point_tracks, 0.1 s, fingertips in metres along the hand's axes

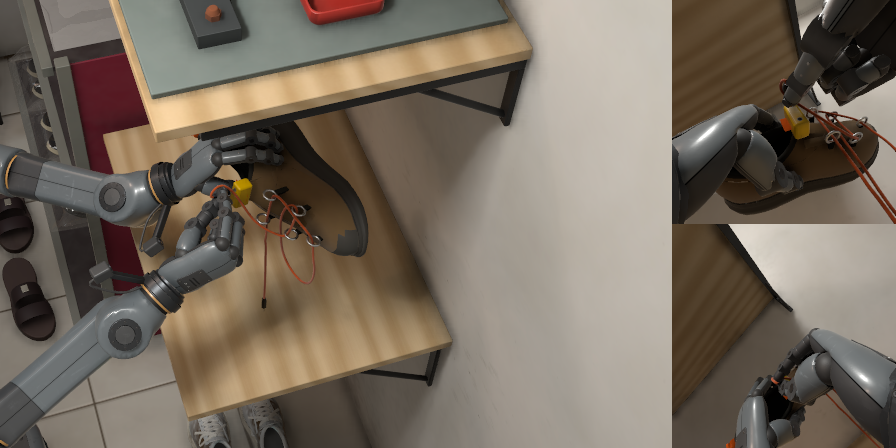R -155 -35 1531, 22 -88 42, 90 2 -43, 0, tips 9 39 122, 24 48 123, 6 45 64, -14 43 57. L -98 -76 1602, 97 6 24, -23 64 74, 58, tips 17 -9 124, 27 -81 125, 6 -86 125, -16 -88 121. Camera 1558, 5 -59 -81
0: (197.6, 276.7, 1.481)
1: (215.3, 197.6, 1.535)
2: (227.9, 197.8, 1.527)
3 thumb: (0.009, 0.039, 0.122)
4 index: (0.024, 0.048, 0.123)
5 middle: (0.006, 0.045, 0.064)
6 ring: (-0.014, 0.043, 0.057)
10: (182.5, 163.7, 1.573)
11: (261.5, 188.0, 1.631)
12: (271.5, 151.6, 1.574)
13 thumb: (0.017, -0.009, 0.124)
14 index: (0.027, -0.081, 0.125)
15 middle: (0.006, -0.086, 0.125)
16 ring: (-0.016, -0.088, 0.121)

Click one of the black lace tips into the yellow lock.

0: (194.1, 276.8, 1.480)
1: (212.2, 197.9, 1.535)
2: (224.8, 198.1, 1.527)
3 thumb: (0.019, 0.057, 0.116)
4 index: (0.022, 0.034, 0.115)
6 ring: (-0.013, 0.043, 0.057)
10: (179.4, 164.4, 1.570)
11: (260.1, 185.3, 1.621)
12: (267.5, 155.9, 1.575)
13 thumb: (0.023, -0.060, 0.108)
14 index: (0.027, -0.054, 0.119)
15 middle: (0.006, -0.071, 0.122)
16 ring: (-0.022, -0.082, 0.121)
